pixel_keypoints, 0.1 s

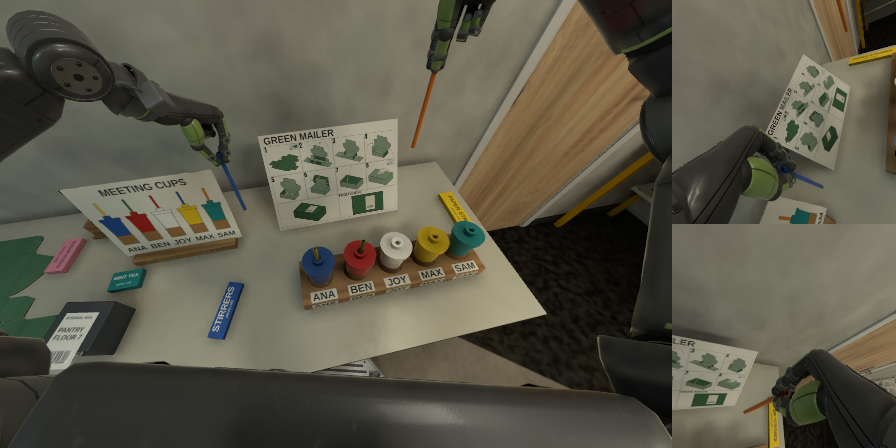R 178 -285 394, 1 59 81, 29 -78 56, 0, tips 15 38 124, 24 50 125, 6 54 125, -10 42 59, -21 40 54. L -236 -136 455, -1 58 81, -48 71 -51, 0, tips 15 -37 125, 24 -51 126, 6 -52 125, -10 -42 60, -22 -40 55. Base. Head 3 54. Camera 631, 0 -59 -81

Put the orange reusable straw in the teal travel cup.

R629119502598261501598254501t500504499i500499500m500496498r500499501l500500500 L352306502379403502386394502t501495499i499502499m500503499r500500500l501500500 B494481482
